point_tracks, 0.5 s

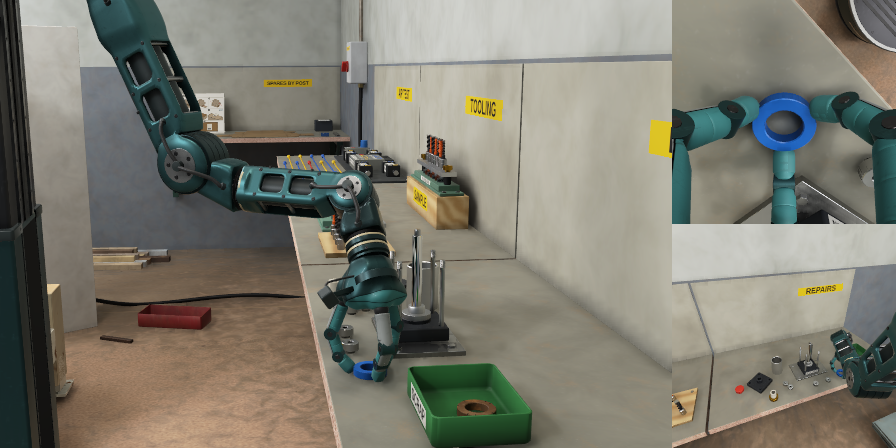R 50 201 1125, 0 98 19, -32 -18 93, 43, tips 0 -29 152, 26 15 152, -26 15 152. Base. Camera 433, -1 -98 -20
0: (370.0, 282.3, 1.101)
1: (377.5, 370.9, 1.095)
2: (361.9, 355.6, 1.154)
3: (0.000, -0.029, 0.152)
4: (0.026, 0.015, 0.152)
5: (-0.026, 0.015, 0.152)
base: (0.000, 0.000, 0.000)

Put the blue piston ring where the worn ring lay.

0: (369.2, 223.2, 1.108)
1: (374.8, 309.5, 1.109)
2: (362.9, 300.2, 1.154)
3: (0.000, -0.019, 0.149)
4: (0.012, 0.007, 0.147)
5: (-0.011, 0.007, 0.147)
